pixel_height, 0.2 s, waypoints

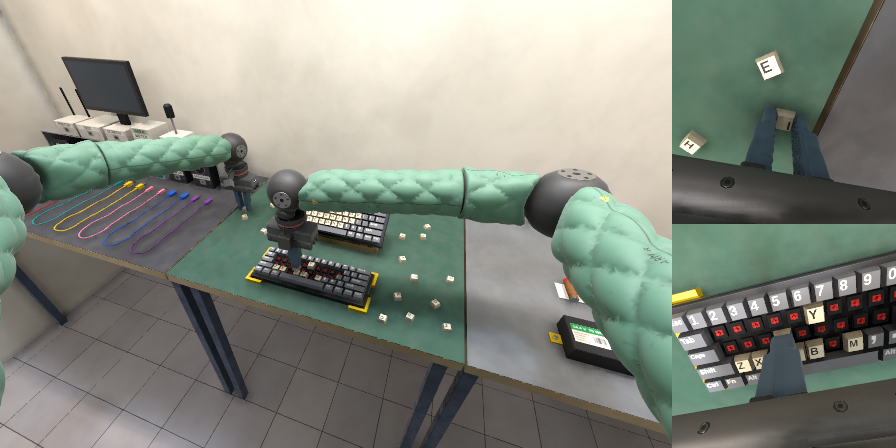R -100 521 534, 0 100 0, 95 0 -33, 0. L -309 554 835, 0 100 0, -97 0 25, 16. Camera 568, 0 60 80, 100 0 0

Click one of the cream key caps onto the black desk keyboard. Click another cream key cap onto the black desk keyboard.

R295263040500500500501 L244206013500500500484
